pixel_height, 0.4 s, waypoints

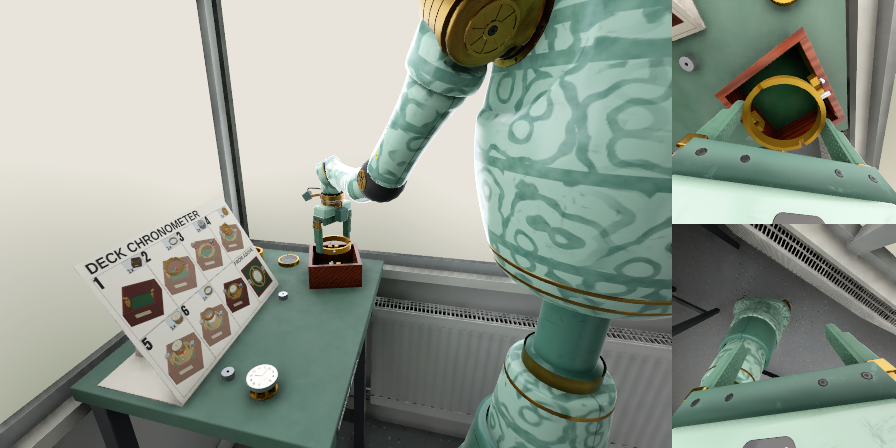R 520 357 778, 0 100 1, 88 0 47, 110. L -15 408 906, 0 100 -1, 69 1 73, 103. Base. Camera 517, -1 36 93, 100 2 0

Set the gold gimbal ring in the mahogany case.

R544241159 L333242106500500500487
